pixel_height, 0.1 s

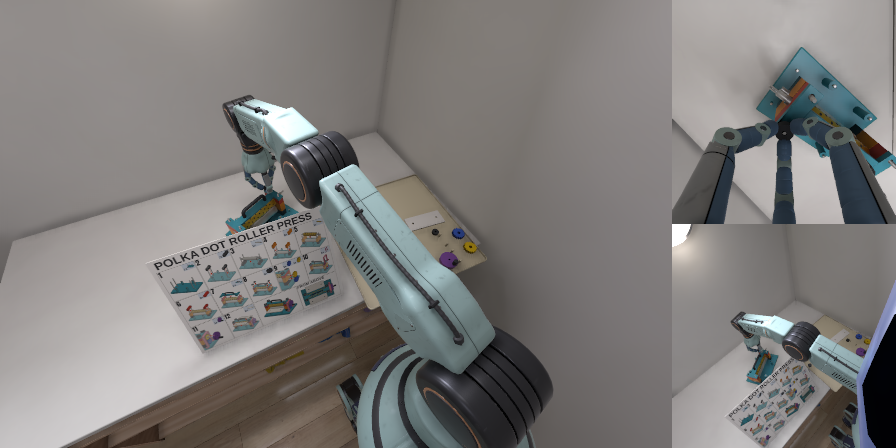R -229 613 592, 0 100 -1, -48 0 -88, 15, tips 0 -16 147, 15 8 146, -12 7 146. Base. Head -26 54. Camera 732, 0 81 58, 100 0 0

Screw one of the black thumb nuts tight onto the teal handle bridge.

R265185119500553500485t500518490i477487486m519489488 B500500500
